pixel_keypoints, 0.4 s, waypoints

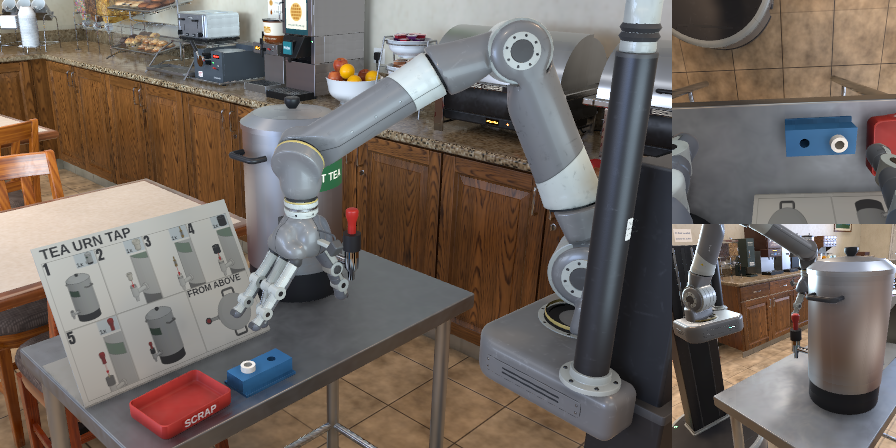R -61 145 1311, 0 94 35, -78 22 -58, 152, tips 0 -90 176, 30 121 160, 0 87 179, -30 121 160. Camera 759, 0 -94 -35

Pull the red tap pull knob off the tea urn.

R482475536509551528453578540t500516500i500503497m500480500r500503497
